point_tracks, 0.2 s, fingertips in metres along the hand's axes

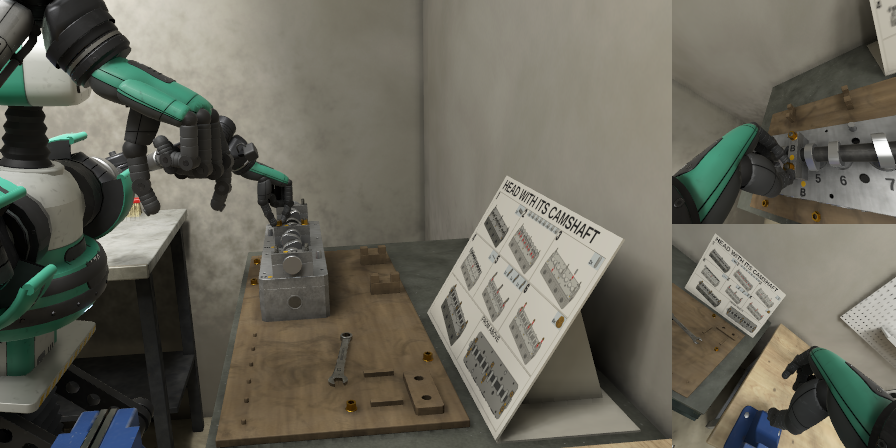R -145 -24 604, 5 97 25, 100 -6 6, 30, tips 15 16 125, 15 78 126, 6 44 74, -10 40 66, -22 39 59. L -125 -10 1351, 8 96 28, -83 22 -52, 0, tips 16 -36 124, 16 -59 125, 7 -44 70, -10 -40 61, -21 -40 55. Base. Camera 1341, -5 -97 -26
0: (169.7, 69.0, 0.574)
1: (157.3, 199.3, 0.603)
2: (210.2, 196.1, 0.606)
3 thumb: (0.015, 0.016, 0.125)
4 index: (0.015, 0.078, 0.126)
5 middle: (0.006, 0.044, 0.074)
6 ring: (-0.010, 0.040, 0.066)
7 little: (-0.022, 0.039, 0.059)
10: (271.0, 163.4, 1.318)
11: (272.6, 219.4, 1.346)
12: (280.9, 217.4, 1.357)
13 thumb: (0.016, -0.036, 0.124)
14 index: (0.016, -0.059, 0.125)
15 middle: (0.007, -0.044, 0.070)
16 ring: (-0.010, -0.040, 0.061)
17 little: (-0.021, -0.040, 0.055)
base: (0.000, 0.000, 0.000)

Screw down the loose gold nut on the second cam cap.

0: (170.3, 69.3, 0.574)
1: (157.8, 199.6, 0.603)
2: (210.9, 196.5, 0.605)
7 little: (-0.021, 0.039, 0.060)
10: (270.6, 163.4, 1.320)
11: (272.4, 219.0, 1.351)
12: (281.8, 218.1, 1.351)
13 thumb: (0.016, -0.049, 0.120)
14 index: (0.017, -0.048, 0.121)
15 middle: (0.007, -0.044, 0.068)
16 ring: (-0.010, -0.040, 0.059)
17 little: (-0.021, -0.040, 0.054)
